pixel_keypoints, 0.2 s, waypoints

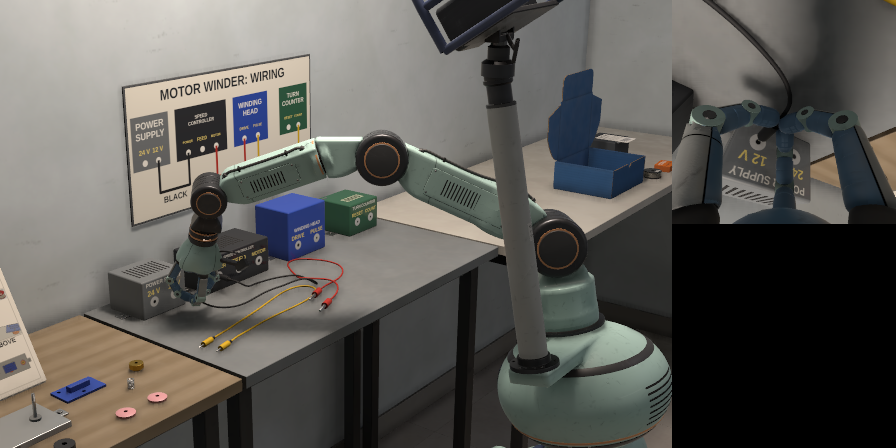R -299 162 2048, -20 87 45, -60 26 -76, 2, tips 0 -14 133, 1 3 132, -9 6 132. Base. Camera 1616, 0 -95 -31

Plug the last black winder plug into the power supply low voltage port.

R361541503357613500351616503t500508495i492494493m508494494 B500500500
